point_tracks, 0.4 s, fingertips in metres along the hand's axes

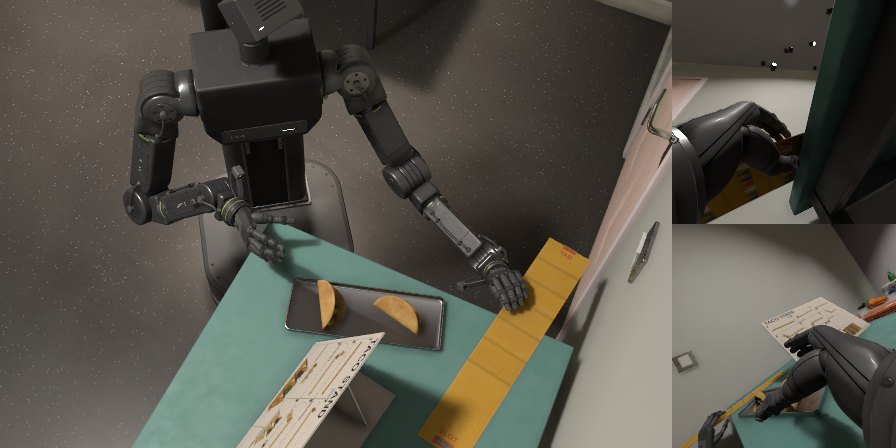R -103 22 1700, 97 22 -7, -19 58 -79, 81, tips 13 -10 103, 18 89 104, 3 90 105, -11 90 102, -24 88 86. L 362 178 1736, 23 79 -56, 17 54 83, 26, tips 12 -20 104, 18 -58 106, 4 -58 105, -11 -59 102, -23 -60 92. Base. Camera 1592, 0 -50 -87
0: (227.9, 221.1, 1.708)
1: (290.2, 219.6, 1.739)
2: (278.7, 248.9, 1.660)
3 thumb: (0.013, -0.010, 0.103)
4 index: (0.018, 0.089, 0.104)
5 middle: (0.003, 0.090, 0.105)
6 ring: (-0.011, 0.090, 0.102)
7 little: (-0.024, 0.088, 0.086)
10: (489.3, 261.2, 1.804)
11: (508.7, 313.3, 1.755)
12: (508.7, 303.4, 1.718)
13 thumb: (0.012, -0.020, 0.104)
14 index: (0.018, -0.058, 0.106)
15 middle: (0.004, -0.058, 0.105)
16 ring: (-0.011, -0.059, 0.102)
17 little: (-0.023, -0.060, 0.092)
base: (0.000, 0.000, 0.000)

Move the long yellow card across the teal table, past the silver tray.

0: (227.8, 221.2, 1.708)
1: (290.2, 219.6, 1.739)
2: (278.7, 248.9, 1.660)
10: (489.2, 261.2, 1.804)
11: (508.7, 311.2, 1.748)
12: (508.7, 305.4, 1.725)
13 thumb: (0.012, -0.029, 0.105)
14 index: (0.018, -0.047, 0.106)
15 middle: (0.004, -0.049, 0.106)
16 ring: (-0.011, -0.050, 0.102)
17 little: (-0.023, -0.050, 0.092)
